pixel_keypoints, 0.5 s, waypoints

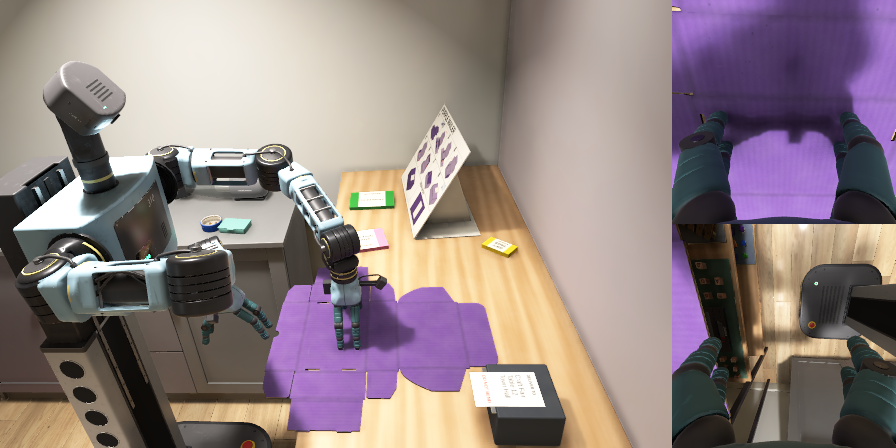R -231 253 1157, 19 85 49, -98 12 16, 112, tips 19 -72 128, 19 72 128, -19 72 128, -19 -72 128. L 33 229 1146, 11 86 50, -7 51 -86, 112, tips 19 67 132, 19 -67 131, -19 -67 130, -19 66 131. Base. Camera 1643, -9 -86 -51

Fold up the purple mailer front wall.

R389617517428672518378679516i500500500m500500500r500500500 L508590506513679510514626502t500500500i500504501m500506503r500500500 B500500500
